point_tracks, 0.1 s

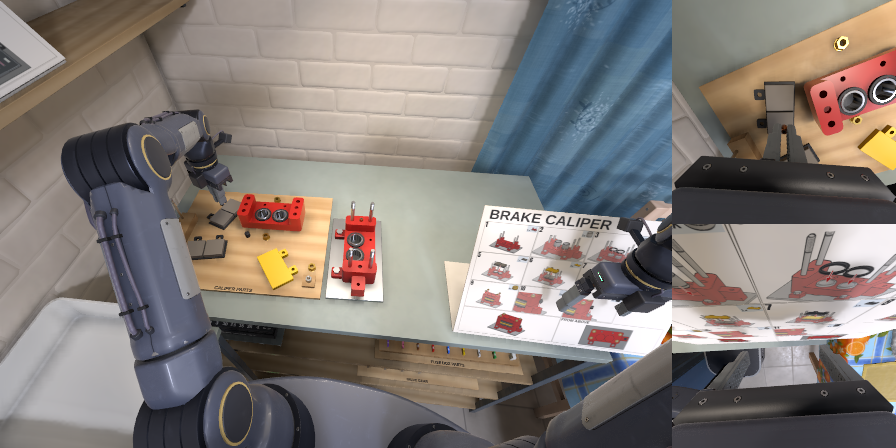R 493 158 568, 1 64 77, 100 6 -6, 100. L -322 -71 824, 0 64 77, 85 40 -33, 8. Base. Head 12 50. Camera 1501, 0 -64 -77
0: (642.0, 274.2, 0.475)
1: (559.7, 303.3, 0.571)
2: (625.2, 308.1, 0.565)
10: (204.2, 163.1, 0.731)
11: (222.5, 199.2, 0.819)
12: (215.3, 195.5, 0.828)
base: (0.000, 0.000, 0.000)
head: (0.203, 0.878)

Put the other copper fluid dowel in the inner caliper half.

0: (642.1, 274.2, 0.475)
1: (559.8, 303.3, 0.571)
2: (625.3, 308.1, 0.565)
10: (220.4, 165.9, 0.702)
11: (236.3, 202.7, 0.791)
12: (231.2, 199.5, 0.799)
